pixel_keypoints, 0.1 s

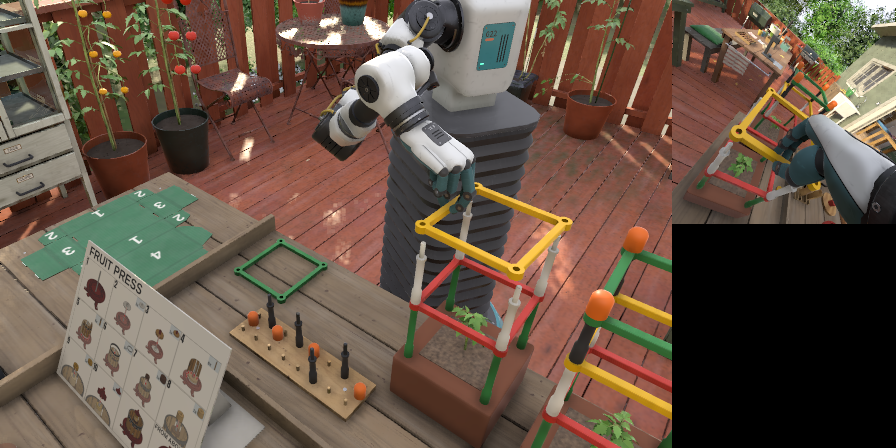R 188 -36 810, 14 86 50, 73 25 -64, 7, tips 16 34 125, 23 56 126, 6 56 125, -10 43 55, -22 42 51. Base. Camera 869, 0 -81 -59

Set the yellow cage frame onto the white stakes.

R611363500608465497619469503t501515496i499490496m499492496r500500500l500500500 B500500500
